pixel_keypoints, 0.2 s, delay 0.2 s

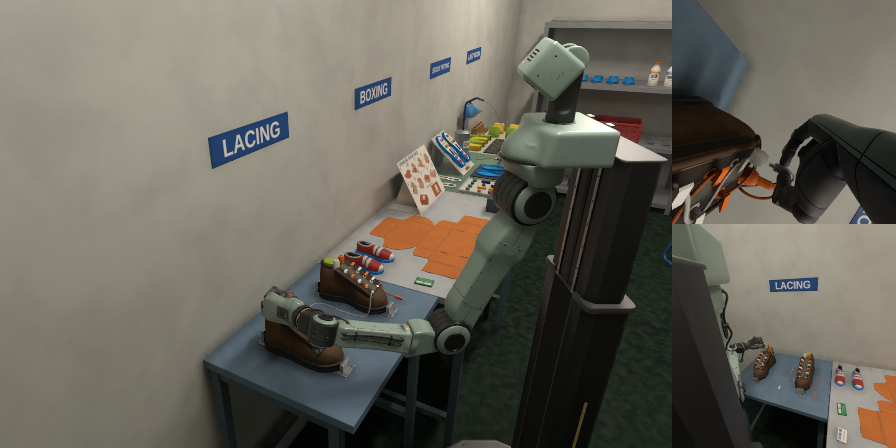R -162 220 1422, -2 -27 96, -100 -7 -4, 0, tips 22 43 129, 27 66 131, 8 54 75, -14 52 67. Base. Camera 1002, -1 -90 -43

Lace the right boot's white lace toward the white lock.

R442639502449610501442609501t503513494i501484488m500500500r500500500 B500500500
